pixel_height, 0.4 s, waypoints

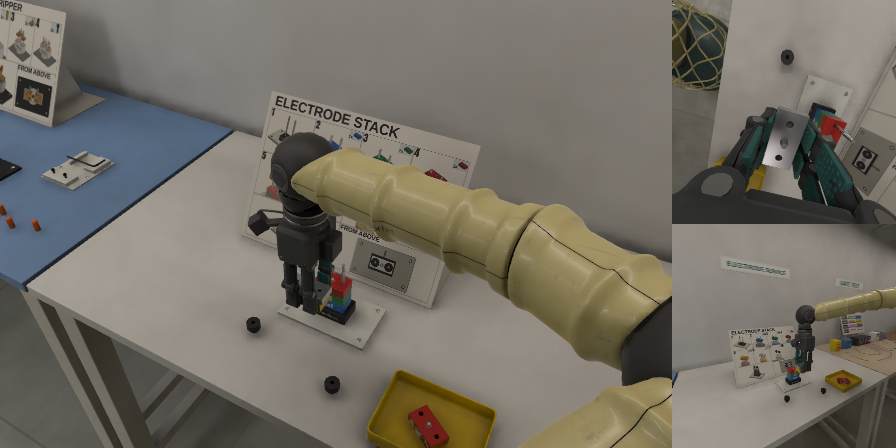R -39 616 576, 0 100 0, 47 0 88, 31. Base. Camera 744, 0 64 77, 100 -1 0

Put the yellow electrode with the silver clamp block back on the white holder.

R327243181500500500469 B500500500
